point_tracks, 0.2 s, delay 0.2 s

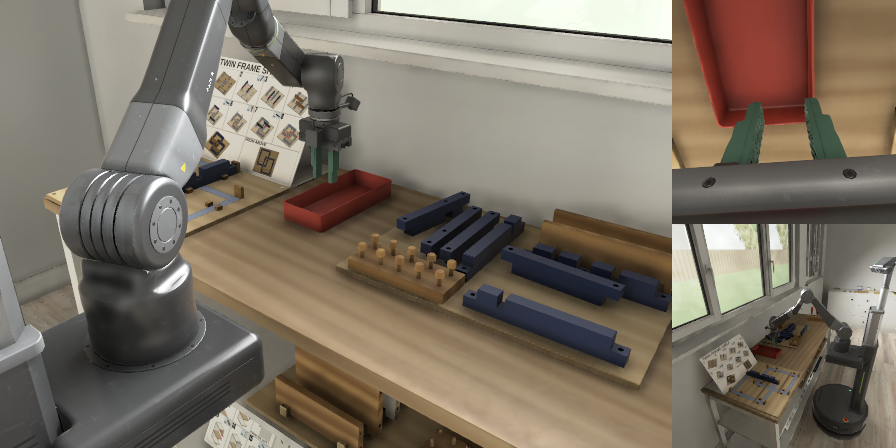R -24 -109 1327, 0 89 45, 78 29 -56, 34. Base. Camera 609, 0 -90 -44
0: (323.8, 121.0, 1.273)
1: (314.8, 170.8, 1.342)
2: (333.5, 176.6, 1.311)
base: (0.000, 0.000, 0.000)

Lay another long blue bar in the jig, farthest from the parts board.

0: (366.8, 129.4, 1.234)
1: (355.5, 180.3, 1.303)
2: (375.6, 186.5, 1.273)
